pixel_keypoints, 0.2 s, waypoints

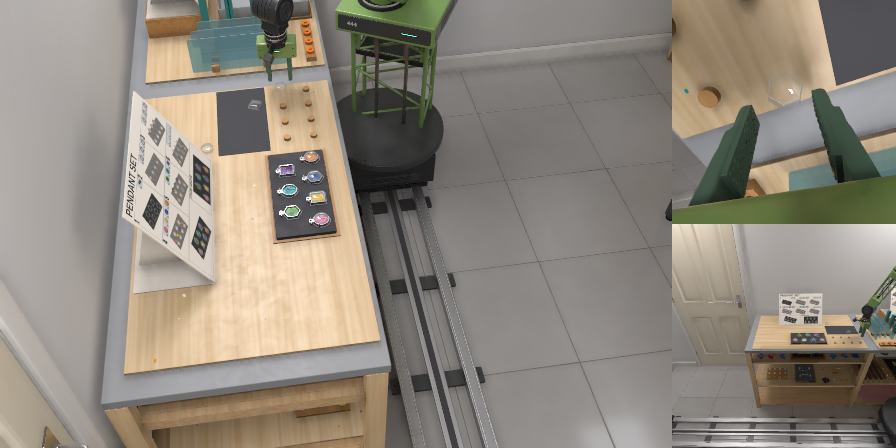R -167 -436 2138, 3 66 75, -100 5 0, 49. Base. Camera 1359, -3 -66 -75

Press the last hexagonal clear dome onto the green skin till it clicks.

R440231499455279502432285497
